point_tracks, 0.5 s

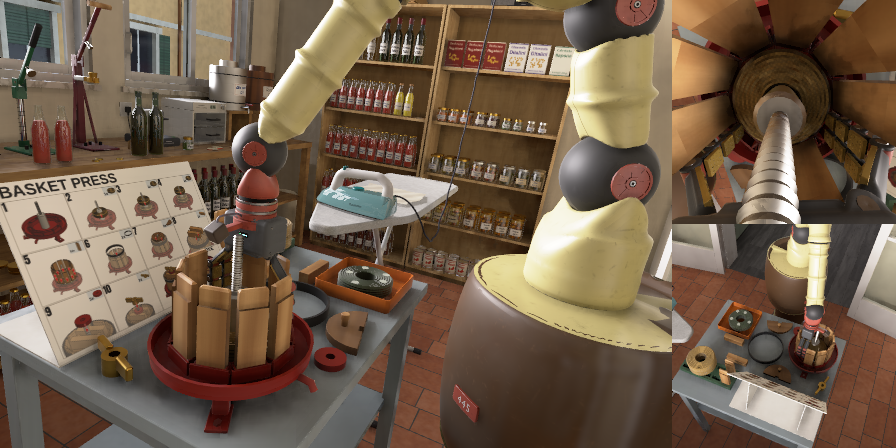R -144 154 737, -11 95 28, -85 -24 47, 123. Base. Camera 460, 11 -95 -29
0: (253.1, 248.0, 0.703)
1: (282.7, 330.3, 0.703)
2: (218.1, 301.4, 0.770)
base: (0.000, 0.000, 0.000)

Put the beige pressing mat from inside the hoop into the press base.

0: (253.4, 253.9, 0.706)
1: (280.6, 334.8, 0.709)
2: (220.3, 307.3, 0.772)
